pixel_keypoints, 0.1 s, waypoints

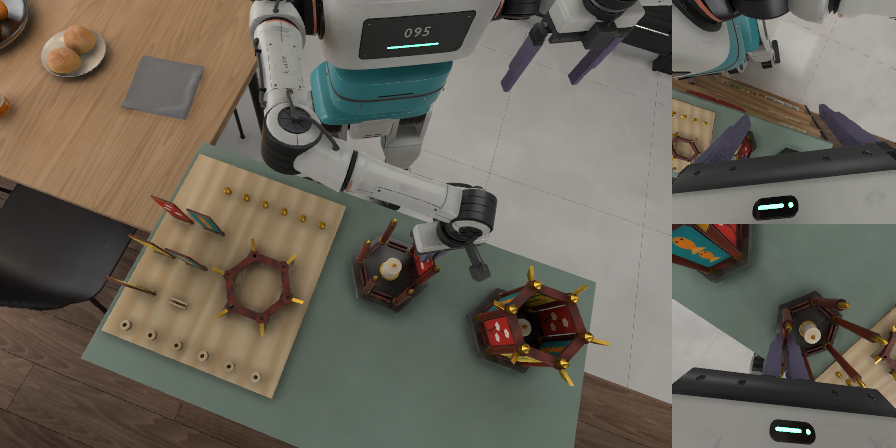R 199 68 844, -5 33 94, -98 14 -10, 8. L 392 -275 742, -5 33 94, 99 -13 10, 128. Base. Camera 1772, 5 -33 -94

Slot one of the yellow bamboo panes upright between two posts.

R608522500597544501583547500 L743208501 B500500500
